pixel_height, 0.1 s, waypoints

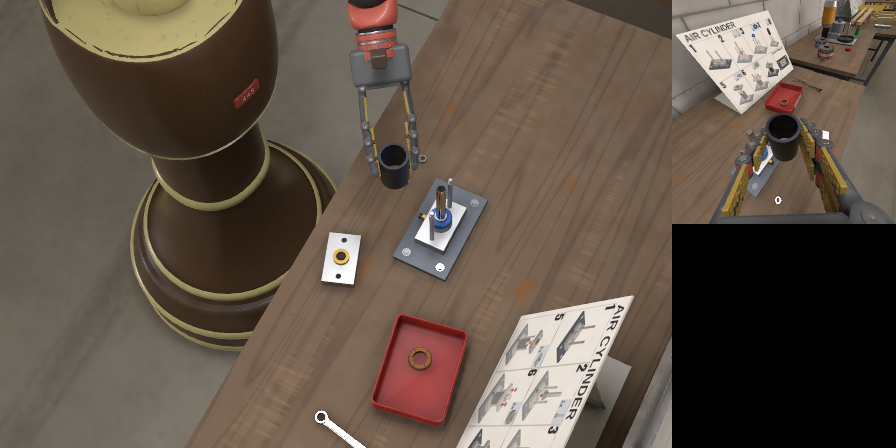R -29 1564 859, 10 60 -80, -99 1 -12, 47. Camera 1767, -7 90 43, 100 8 0

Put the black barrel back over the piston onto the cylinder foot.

R417157228500514500495
